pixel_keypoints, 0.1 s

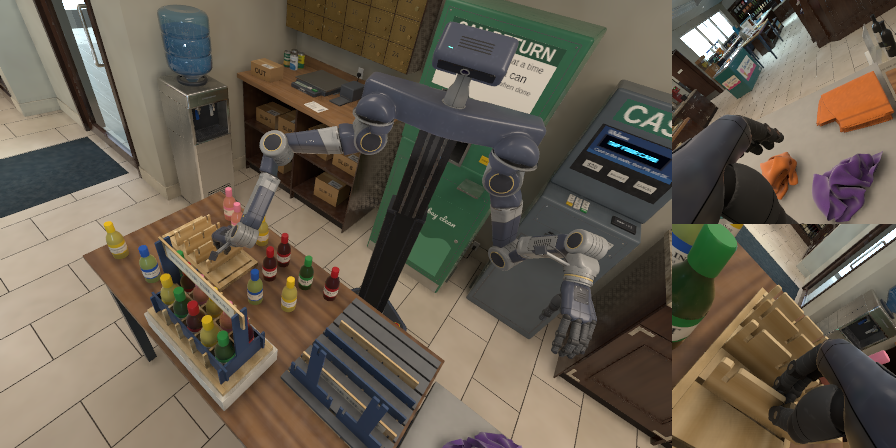R -410 97 1195, -15 58 80, -76 -59 28, 0, tips 15 39 124, 24 54 125, 7 54 125, -10 43 56, -22 42 51. L 539 272 818, -22 85 48, 25 -43 87, 96, tips 15 12 123, 21 -106 124, 4 -106 125, -13 -107 122, -28 -104 102. Base. Camera 1013, 15 -72 -67

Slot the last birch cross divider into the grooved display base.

R382509503388538502387535500t501515495i498491496m499494497r500499500l500500500 L739607500 B500500500
